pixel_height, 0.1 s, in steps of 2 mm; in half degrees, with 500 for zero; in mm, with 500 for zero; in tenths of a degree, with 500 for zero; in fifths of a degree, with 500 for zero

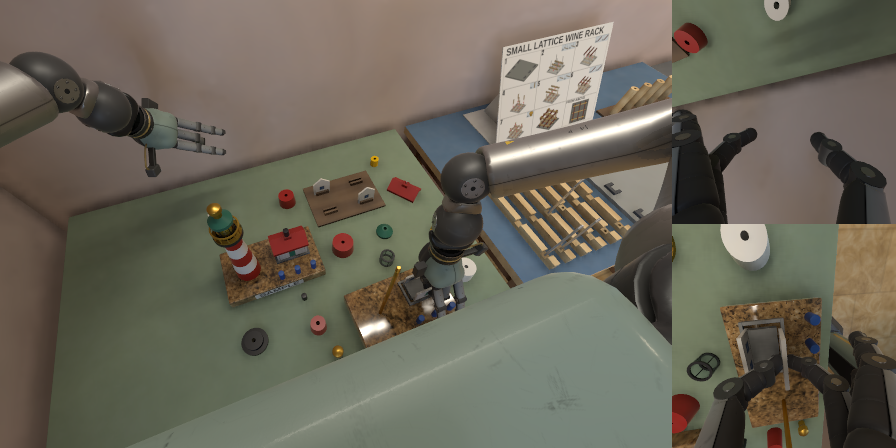R 209 649 246, 6 99 -10, 37 -11 -92, 0, tips 0 -8 144, 23 79 145, 0 8 145, -23 86 142. L -361 504 549, 4 83 56, -100 2 4, 61, tips 0 40 145, 23 -98 133, 0 -39 147, -23 -96 135. Base. Head -21 57. Camera 1535, 0 84 54, 100 0 0

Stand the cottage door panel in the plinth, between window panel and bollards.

R429287441500500500500t500519490i500500500m500472483r500501500 L181141515500500500499t500500500i500496496m500500500r500496496
